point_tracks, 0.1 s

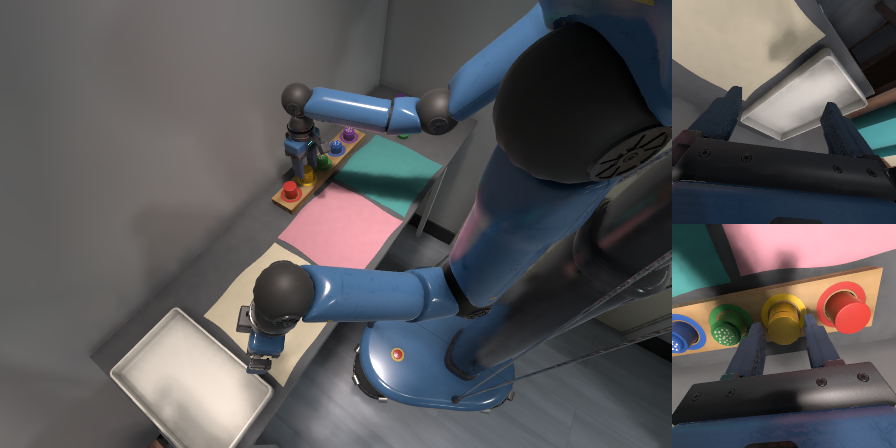R -87 -163 932, 1 56 83, -58 68 -46, 47. L -136 204 576, -32 53 79, -2 83 -56, 94. Base. Camera 748, -1 -56 -83
0: (300.9, 134.2, 0.833)
1: (311.9, 160.1, 0.947)
2: (297.6, 173.9, 0.917)
10: (269.9, 316.5, 0.482)
11: (254.3, 371.3, 0.544)
12: (263.8, 305.9, 0.608)
base: (0.000, 0.000, 0.000)

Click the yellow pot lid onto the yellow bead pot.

0: (300.6, 131.5, 0.826)
1: (311.6, 157.9, 0.940)
2: (297.3, 171.8, 0.910)
10: (270.0, 316.4, 0.482)
11: (254.3, 371.3, 0.544)
12: (263.8, 305.9, 0.608)
